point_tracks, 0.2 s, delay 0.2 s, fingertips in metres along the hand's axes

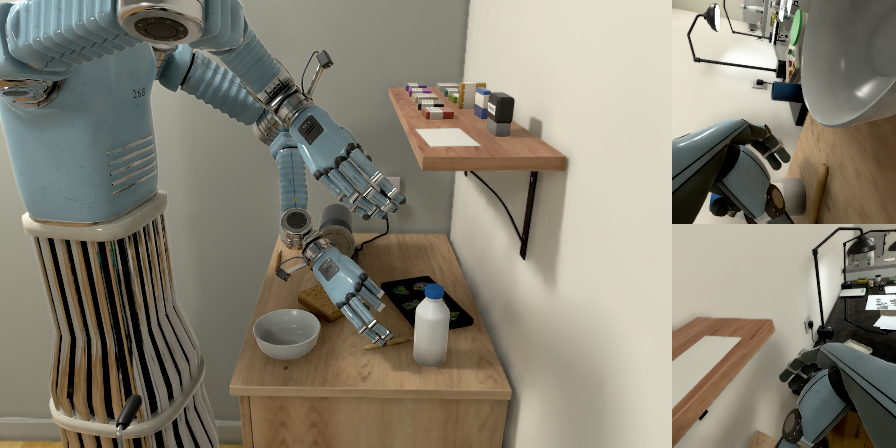R 69 -74 847, 68 43 60, 29 58 -76, 108, tips 16 23 126, 25 155 127, 7 155 127, -11 156 122, -28 156 103. L 73 190 1019, 66 60 44, -28 -35 89, 95, tips 16 -32 127, 25 -144 127, 7 -144 128, -9 -63 72, -21 -61 63. Camera 616, -1 -93 -38
0: (326.8, 138.4, 0.776)
1: (364.3, 158.2, 0.895)
2: (392.4, 199.3, 0.799)
3 thumb: (0.016, 0.023, 0.126)
4 index: (0.025, 0.155, 0.127)
5 middle: (0.007, 0.155, 0.127)
6 ring: (-0.011, 0.156, 0.122)
7 little: (-0.028, 0.156, 0.103)
10: (331.4, 286.5, 0.966)
11: (362.7, 305.6, 1.070)
12: (383.0, 336.5, 0.967)
13 thumb: (0.016, -0.032, 0.127)
14 index: (0.025, -0.144, 0.127)
15 middle: (0.007, -0.144, 0.128)
16 ring: (-0.009, -0.063, 0.072)
17 little: (-0.021, -0.061, 0.063)

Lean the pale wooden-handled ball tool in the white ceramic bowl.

0: (326.7, 138.4, 0.776)
1: (364.3, 158.2, 0.895)
2: (392.4, 199.3, 0.799)
10: (336.6, 283.2, 0.966)
11: (365.4, 309.7, 1.060)
12: (381.5, 333.1, 0.980)
13 thumb: (0.016, -0.043, 0.128)
14 index: (0.025, -0.126, 0.128)
15 middle: (0.007, -0.126, 0.128)
17 little: (-0.020, -0.060, 0.063)
